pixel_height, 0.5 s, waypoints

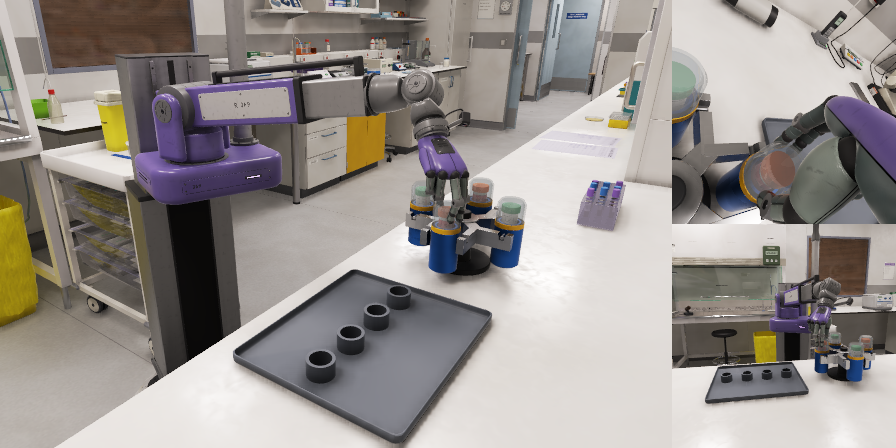R 206 311 843, 0 100 -1, 25 0 -97, 45, tips 15 17 122, 24 77 123, 6 77 123, -8 28 64, -17 31 56. Base. Camera 454, 0 37 93, 100 0 0

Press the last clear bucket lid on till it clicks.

R447208144501500501501t500499500i500501500m500501500r500500499l500500499
